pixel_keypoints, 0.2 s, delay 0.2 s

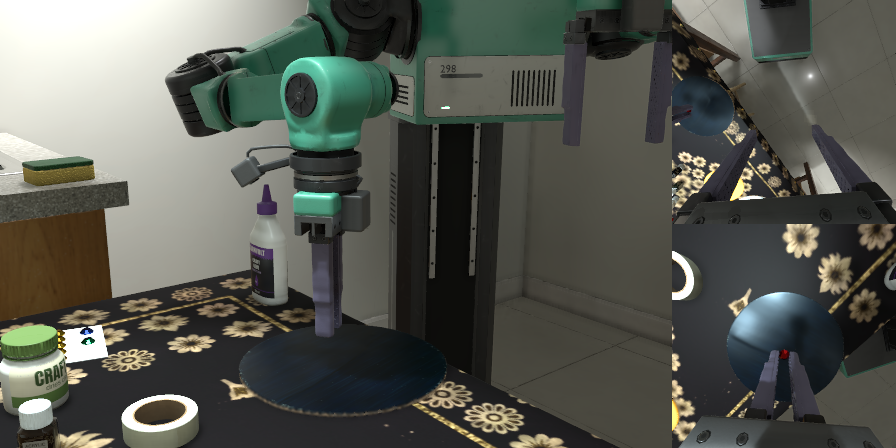R -7 98 718, 2 97 24, 31 -23 92, 15. L 281 -93 709, 1 97 24, 98 -5 17, 80. Camera 980, -1 -97 -24

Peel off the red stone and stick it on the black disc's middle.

R506516508502692512510676505 L785177501819360500729364500
